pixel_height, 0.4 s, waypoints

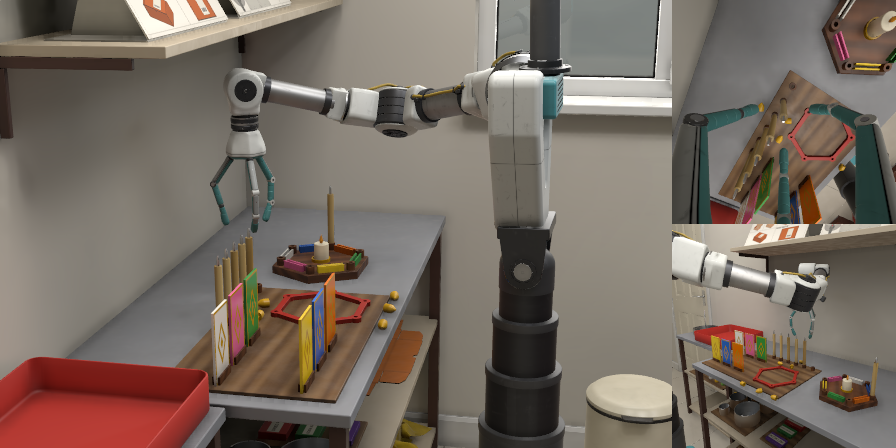R -197 604 2211, 1 100 0, 98 -1 -20, 87, tips 0 -50 200, 43 25 200, -43 25 200. Base. Camera 793, 0 27 96, 100 1 0

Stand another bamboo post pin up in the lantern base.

R248227173500500500497t500503500i498499500m503499500 B500500500
